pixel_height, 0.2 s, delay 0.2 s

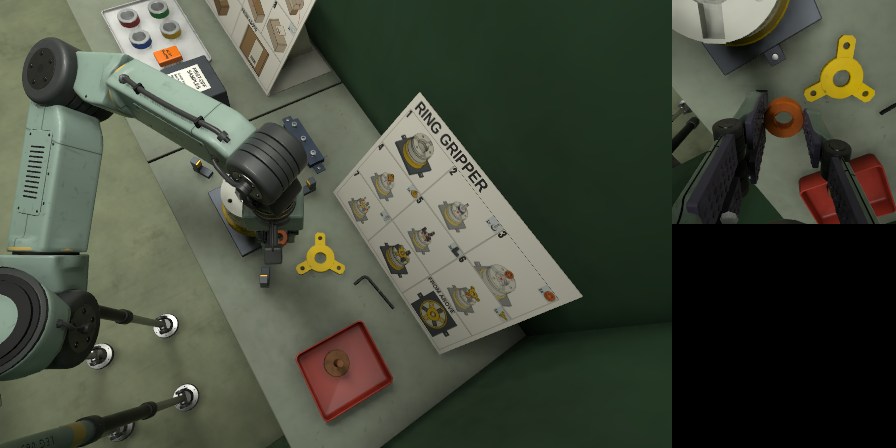R -36 606 204, 1 100 -1, 100 -1 4, 30. Base. Camera 760, 10 93 35, 99 -11 0

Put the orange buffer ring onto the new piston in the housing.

R252183168501500501470 B500500500
